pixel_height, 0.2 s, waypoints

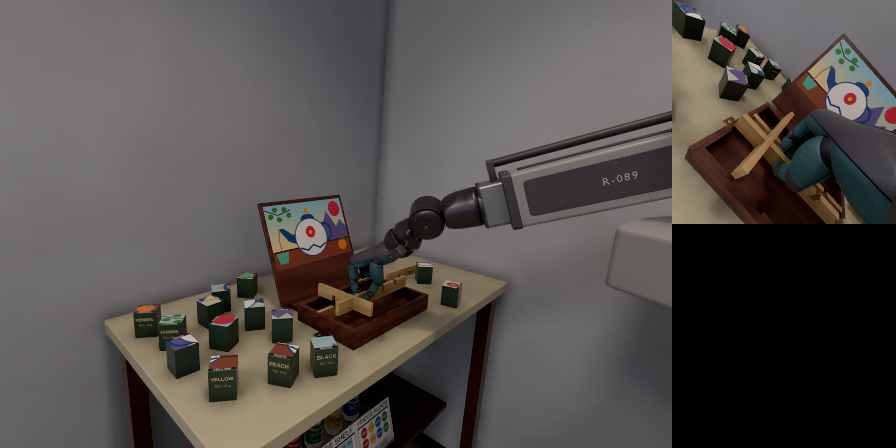R 71 329 757, -4 100 7, -84 -7 54, 4, tips 15 39 122, 23 59 122, 6 56 123, -8 28 64, -17 31 56. Base. Camera 390, 1 22 98, 100 -4 0

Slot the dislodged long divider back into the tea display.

R361295058500504495496t500517493i499494498m499489494r500500500l500500500 B500500500
